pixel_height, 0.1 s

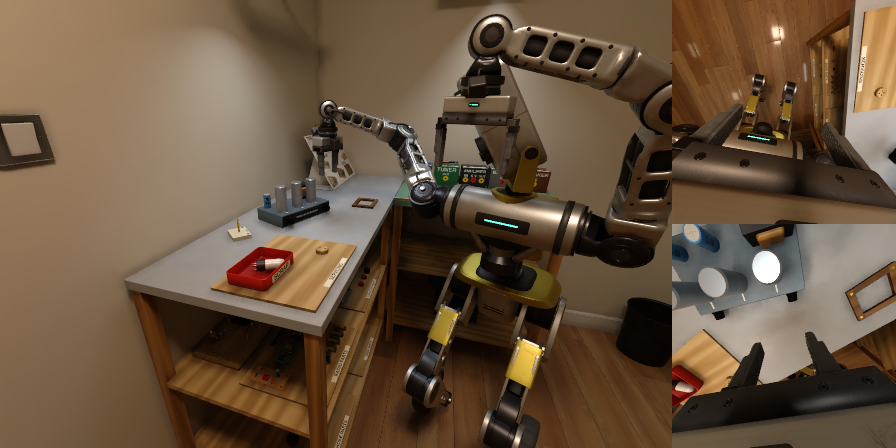R -29 223 1089, 0 100 0, 66 0 75, 58. L 256 108 579, 0 100 0, -75 0 66, 110. Base. Camera 408, 0 37 93, 100 1 0

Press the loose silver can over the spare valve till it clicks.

done
